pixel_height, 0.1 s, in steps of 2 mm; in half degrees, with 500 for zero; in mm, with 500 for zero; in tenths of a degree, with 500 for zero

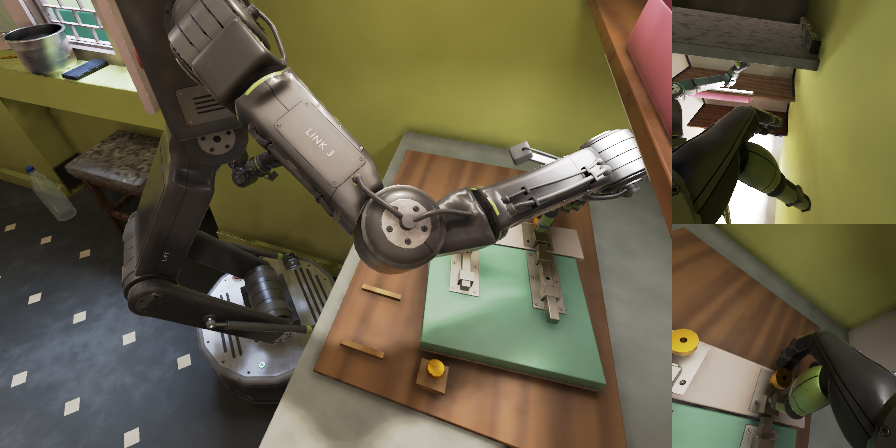R 366 471 464, -2 100 -1, 43 2 90, 34, tips 15 22 124, 24 71 125, 6 71 125, -10 40 66, -21 39 59. L -131 547 918, 47 -73 50, -76 -3 65, 96, tips 15 12 123, 21 -106 124, 4 -106 125, -13 -107 122, -28 -104 102. Base. Camera 1344, -2 72 70, 100 3 0

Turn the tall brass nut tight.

R542216437501450499501t500500500i500500500m500500501r500500500l500500500 L297130399
